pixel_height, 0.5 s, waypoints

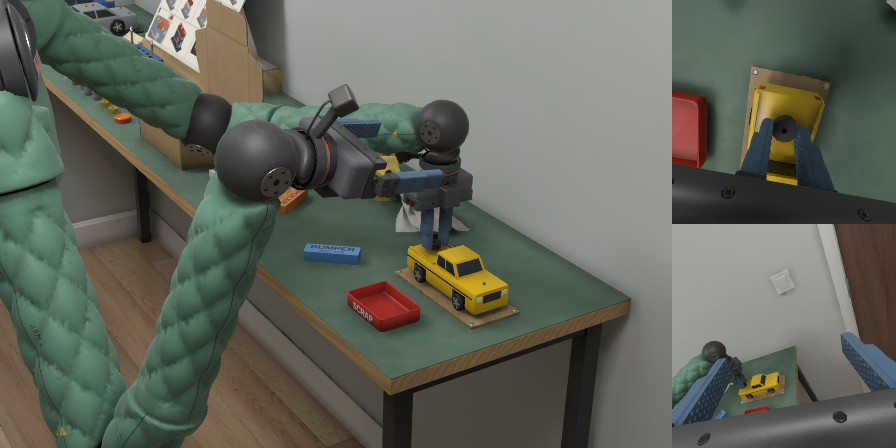R 76 494 1229, 77 20 61, 57 21 -79, 110. L 173 859 1739, -2 100 0, 88 2 48, 22. Base. Camera 935, 0 43 90, 100 0 0

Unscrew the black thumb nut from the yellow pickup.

R399153440500500500500 L434239076500487500490 B500500500
